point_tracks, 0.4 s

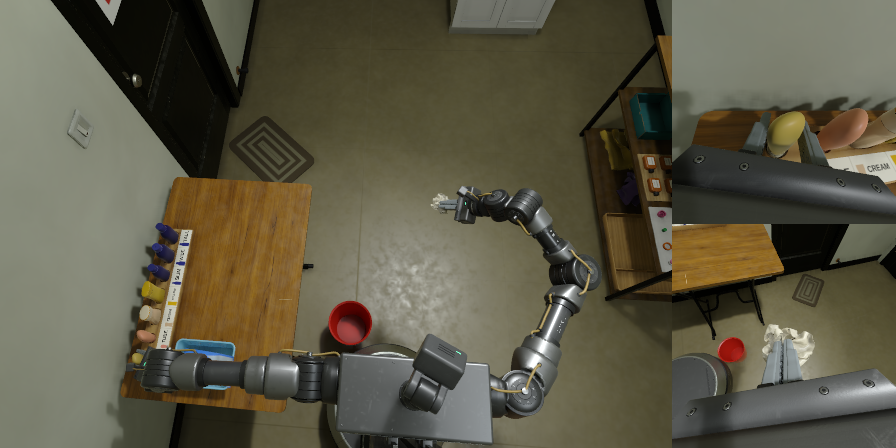R 357 -63 1434, -58 -5 81, 23 -97 11, 2. L -710 480 1544, -75 -3 66, 33 -88 33, 37. Base. Camera 2344, -5 -37 -93
0: (473.0, 204.4, 1.337)
1: (442.0, 207.2, 1.433)
2: (443.3, 200.8, 1.435)
10: (152.0, 365.7, 1.466)
11: (139.9, 349.5, 1.554)
12: (132.2, 365.3, 1.535)
base: (0.000, 0.000, 0.000)

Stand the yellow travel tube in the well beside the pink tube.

0: (473.1, 204.3, 1.337)
1: (442.1, 206.9, 1.433)
2: (443.3, 201.0, 1.436)
10: (152.6, 365.6, 1.468)
11: (141.7, 346.8, 1.560)
12: (131.4, 367.9, 1.534)
